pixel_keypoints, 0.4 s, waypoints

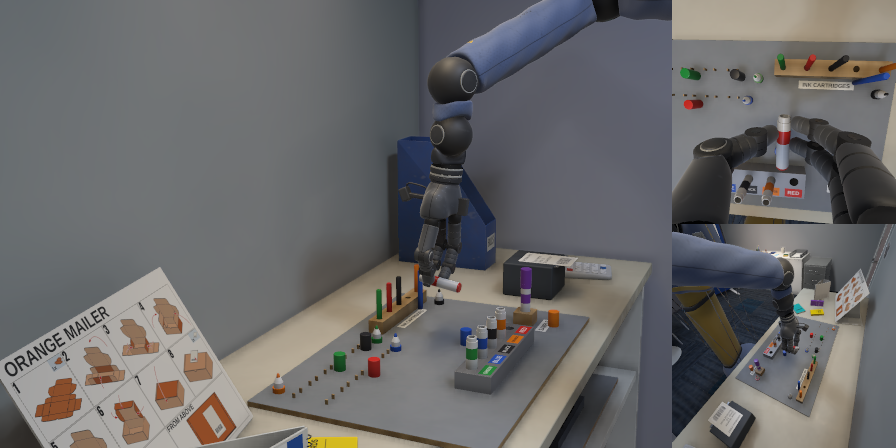R 182 93 1638, -10 97 22, 49 -15 86, 13, tips 0 -18 175, 15 17 177, -15 18 176. Base. Camera 603, -3 -97 -23

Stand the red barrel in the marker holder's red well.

R626469500602558502611562488t500503499i500497499m500497499
